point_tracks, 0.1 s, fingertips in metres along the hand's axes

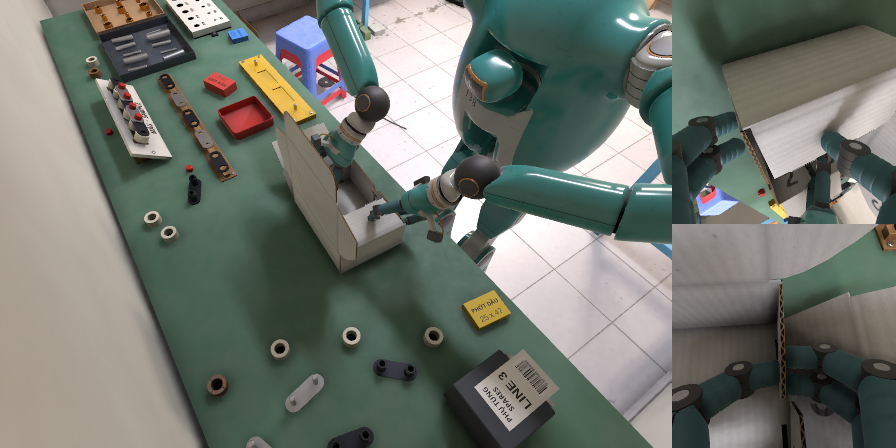R -54 -97 937, -55 63 55, -45 -78 44, 0, tips 0 -9 129, 12 6 131, -12 5 131. L 108 -14 837, -53 26 81, -83 2 -55, 62, tips 0 38 140, 12 -43 146, -12 -40 145. Base. Camera 751, -1 -57 -82
0: (340.3, 144.7, 0.870)
1: (314.0, 185.3, 0.932)
2: (310.4, 179.1, 0.941)
3 thumb: (0.000, -0.009, 0.129)
4 index: (0.012, 0.006, 0.131)
5 middle: (-0.012, 0.005, 0.131)
10: (426.2, 198.4, 0.740)
11: (370.6, 216.5, 0.815)
12: (400.2, 216.0, 0.860)
13 thumb: (0.000, 0.038, 0.140)
14 index: (0.012, -0.043, 0.146)
15 middle: (-0.012, -0.040, 0.145)
base: (0.000, 0.000, 0.000)

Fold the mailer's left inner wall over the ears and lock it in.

0: (340.3, 146.1, 0.873)
1: (314.6, 186.4, 0.935)
2: (310.9, 180.3, 0.944)
3 thumb: (0.000, 0.008, 0.113)
4 index: (0.012, -0.007, 0.124)
5 middle: (-0.012, -0.010, 0.120)
10: (425.8, 199.6, 0.741)
11: (369.9, 217.7, 0.815)
12: (400.4, 217.1, 0.861)
13 thumb: (0.000, 0.040, 0.140)
14 index: (0.012, -0.042, 0.146)
